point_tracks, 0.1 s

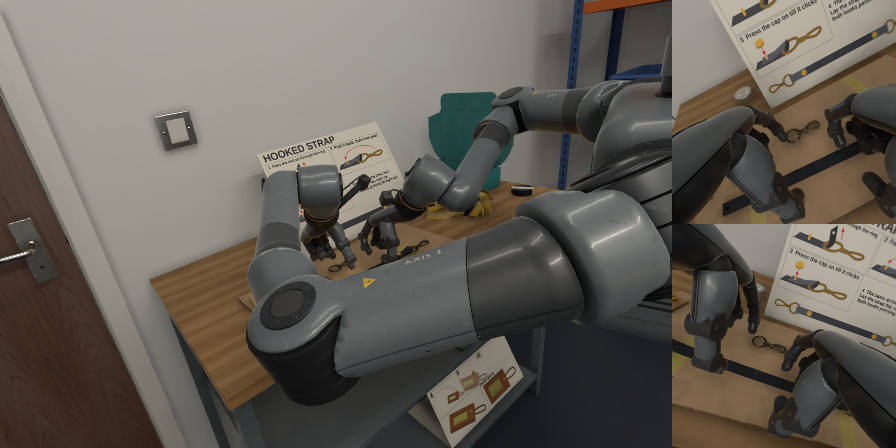R 92 75 836, -10 97 23, -45 -25 86, 19, tips 17 22 108, 26 71 109, 6 43 75, -13 41 66. L 6 78 813, 41 83 38, 56 9 -82, 43, tips 17 -6 119, 27 -87 121, 6 -44 75, -13 -40 67. Base. Camera 456, -14 -91 -39
0: (383.8, 203.7, 0.809)
1: (381.7, 260.1, 0.819)
2: (372.0, 254.4, 0.852)
3: (0.017, 0.022, 0.108)
4: (0.026, 0.071, 0.109)
5: (0.006, 0.043, 0.075)
6: (-0.013, 0.041, 0.066)
10: (313.7, 212.3, 0.768)
11: (346.6, 262.2, 0.787)
12: (329.7, 257.1, 0.839)
13: (0.017, -0.006, 0.119)
14: (0.027, -0.087, 0.121)
15: (0.006, -0.044, 0.075)
16: (-0.013, -0.040, 0.067)
base: (0.000, 0.000, 0.000)

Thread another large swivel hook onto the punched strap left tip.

0: (382.9, 203.8, 0.809)
1: (380.7, 260.2, 0.819)
2: (371.0, 254.4, 0.853)
3: (0.017, 0.022, 0.107)
5: (0.006, 0.043, 0.074)
10: (313.1, 212.7, 0.769)
11: (345.8, 262.5, 0.788)
12: (329.1, 257.4, 0.840)
13: (0.017, -0.005, 0.119)
15: (0.006, -0.044, 0.074)
16: (-0.013, -0.041, 0.066)
base: (-0.001, 0.000, -0.002)
